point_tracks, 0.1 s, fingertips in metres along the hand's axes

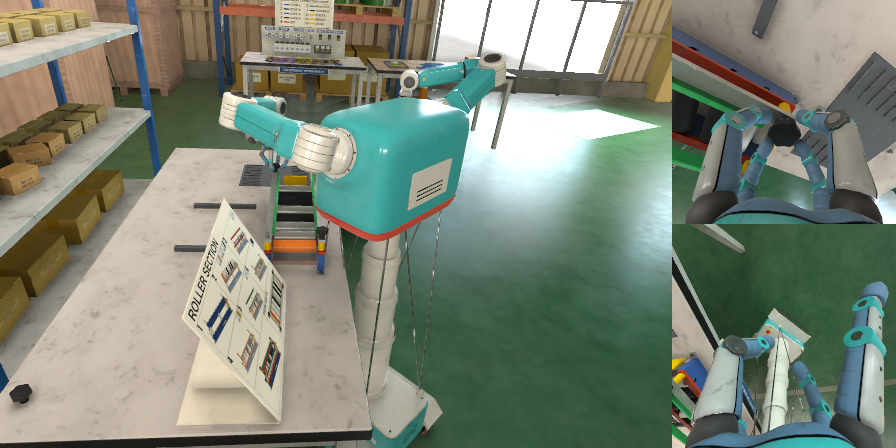R 256 -346 1689, -7 87 49, 63 42 -65, 32, tips 0 -23 123, 92 0 112, 0 23 123, -94 0 111. L -224 -217 1571, -5 86 50, -98 -13 13, 39, tips 0 26 123, 27 0 123, 0 -26 123, -26 0 123. Base. Camera 1586, 6 -87 -49
0: (404.4, 104.9, 1.630)
1: (395.1, 133.5, 1.706)
2: (404.7, 137.3, 1.672)
3 thumb: (0.000, -0.023, 0.123)
4 index: (0.092, 0.000, 0.112)
5 middle: (0.000, 0.023, 0.123)
6 ring: (-0.094, 0.000, 0.111)
10: (273.3, 132.2, 1.511)
11: (266.3, 163.0, 1.575)
12: (281.9, 164.8, 1.567)
13 thumb: (0.000, 0.026, 0.123)
14 index: (0.027, 0.000, 0.123)
15 middle: (0.000, -0.026, 0.123)
16 ring: (-0.026, 0.000, 0.123)
base: (0.000, 0.000, 0.000)

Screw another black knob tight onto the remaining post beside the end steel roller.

0: (404.4, 104.9, 1.630)
1: (395.0, 133.6, 1.706)
2: (404.7, 137.3, 1.672)
3 thumb: (0.000, -0.022, 0.123)
4 index: (0.096, 0.000, 0.108)
6 ring: (-0.097, 0.000, 0.108)
10: (273.7, 132.3, 1.512)
11: (266.9, 164.4, 1.564)
12: (281.7, 163.5, 1.580)
13 thumb: (0.000, 0.022, 0.123)
14 index: (0.022, 0.000, 0.123)
15 middle: (0.000, -0.022, 0.123)
16 ring: (-0.022, 0.000, 0.123)
